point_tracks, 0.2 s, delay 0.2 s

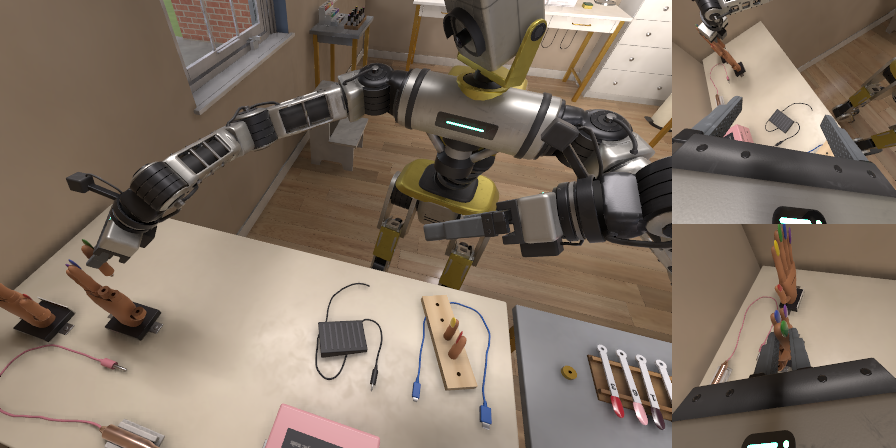R -430 58 549, -75 56 36, -22 -72 66, 16. L 164 3 417, -68 13 72, 71 -11 70, 110. Base. Camera 1471, 1 -67 -74
0: (130.4, 217.5, 0.506)
1: (93.9, 263.1, 0.537)
2: (99.9, 247.4, 0.561)
10: (561.6, 211.5, 0.330)
11: (473.5, 220.2, 0.462)
12: (431.7, 231.4, 0.371)
base: (0.000, 0.000, 0.000)

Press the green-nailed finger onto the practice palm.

0: (118.5, 229.8, 0.493)
1: (83.0, 271.6, 0.530)
2: (86.7, 262.4, 0.543)
10: (561.7, 211.8, 0.330)
11: (473.6, 220.3, 0.462)
12: (431.8, 231.6, 0.371)
